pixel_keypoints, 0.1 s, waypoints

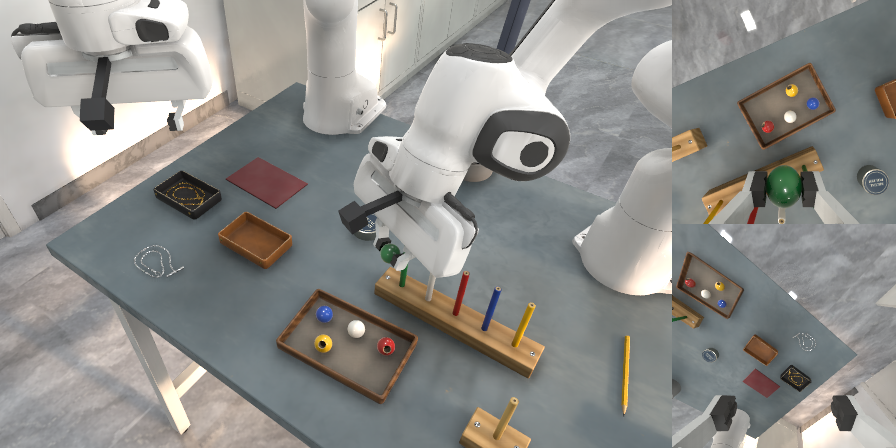R -246 -126 641, 3 73 68, -100 6 -2, 80. L 76 37 717, -29 80 53, -51 -60 62, 27. Camera 717, 0 -72 -70

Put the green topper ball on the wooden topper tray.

R269203500 L564494489529599468539611493
